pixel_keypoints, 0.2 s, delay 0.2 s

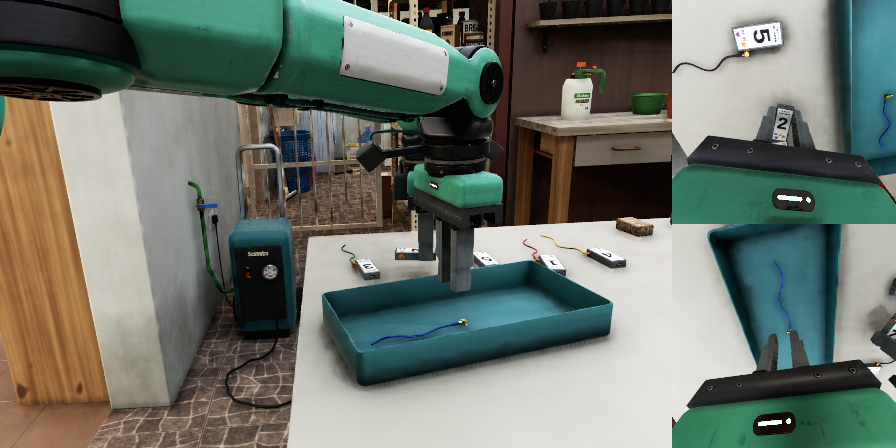R 133 58 573, 6 96 29, -28 -26 92, 18. L 133 36 753, 5 96 28, -19 29 -94, 24. Camera 298, -5 -96 -28

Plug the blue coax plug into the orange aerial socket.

R619455533627614532610595530 L581377525581498539582492509
